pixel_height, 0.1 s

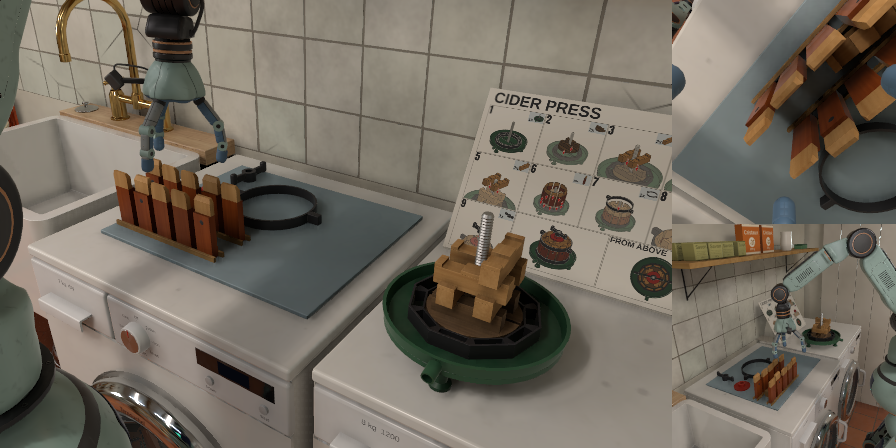R -259 337 891, -6 99 -10, 37 11 92, 127, tips 0 -72 146, 62 36 147, -62 36 147. Base. Camera 523, 1 46 89, 100 -1 0

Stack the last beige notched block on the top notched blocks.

R153152175499516500501t500500500i500500500m500500500
